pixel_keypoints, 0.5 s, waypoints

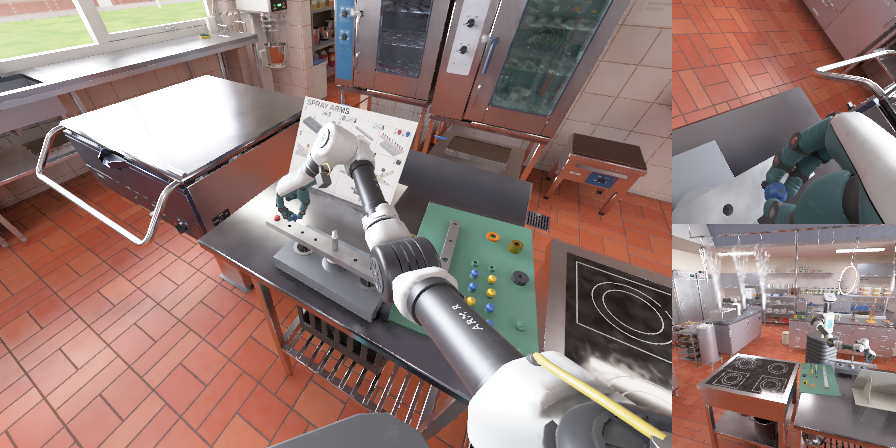R -106 -24 724, 0 73 69, -100 -2 3, 8, tips 15 36 124, 25 60 125, 5 59 125, -10 43 56, -22 42 51. Base. Head -17 44. Camera 622, 0 -72 -69

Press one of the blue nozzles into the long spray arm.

R444431513455488512447488512t500514495i498492497m501493497r500500500l501499500 B500500499 E500500
